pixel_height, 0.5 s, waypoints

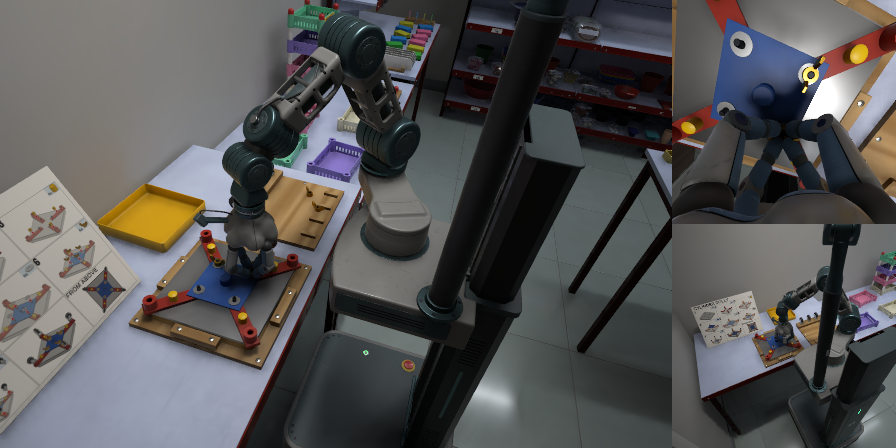R -121 703 684, 0 100 0, 65 0 76, 10, tips 0 -19 154, 16 0 157, 0 11 151, -14 0 156. Base. Camera 754, 6 63 77, 100 -9 0

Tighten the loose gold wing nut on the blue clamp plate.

R250260072500490501501t500501499i501500500m500501500r499500500 B500500500
